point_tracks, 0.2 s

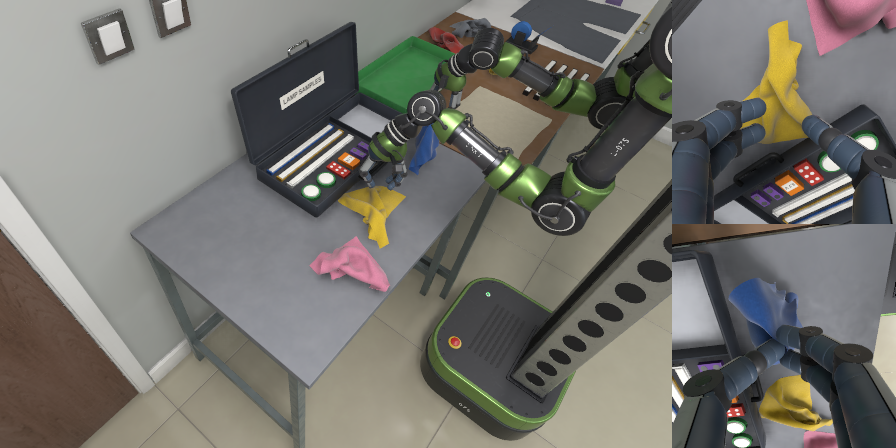R 306 -328 1293, -6 64 77, 76 52 -38, 0, tips 0 -8 144, 12 3 146, -12 3 146. L 115 -106 1121, -6 63 77, -99 7 -13, 29, tips 0 24 146, 12 -23 147, -12 -22 146. Base. Camera 1761, 5 -63 -77
0: (450.0, 74.3, 1.202)
1: (436.6, 109.6, 1.297)
2: (442.4, 112.6, 1.290)
3: (0.000, -0.008, 0.144)
4: (0.012, 0.003, 0.146)
5: (-0.012, 0.003, 0.146)
10: (387.2, 144.8, 1.028)
11: (370.7, 181.8, 1.117)
12: (389.5, 180.7, 1.124)
13: (0.000, 0.024, 0.146)
14: (0.012, -0.023, 0.147)
15: (-0.012, -0.022, 0.146)
base: (0.000, 0.000, 0.000)

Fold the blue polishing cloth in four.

3: (0.000, 0.002, 0.139)
4: (0.012, -0.005, 0.142)
5: (-0.012, -0.007, 0.142)
10: (393.1, 135.0, 1.037)
11: (376.1, 171.4, 1.129)
12: (395.1, 172.6, 1.131)
